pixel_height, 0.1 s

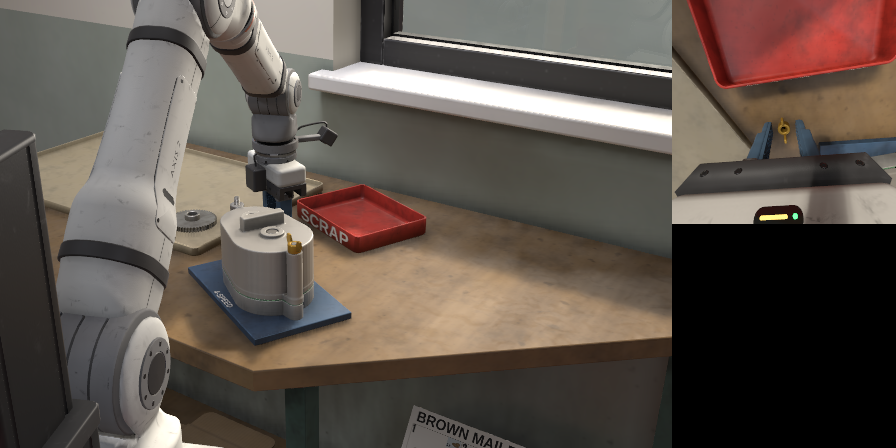R -90 559 1252, 0 100 0, 50 0 -87, 32. Camera 573, 0 40 92, 100 0 0

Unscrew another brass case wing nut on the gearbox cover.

R277228016500500500512
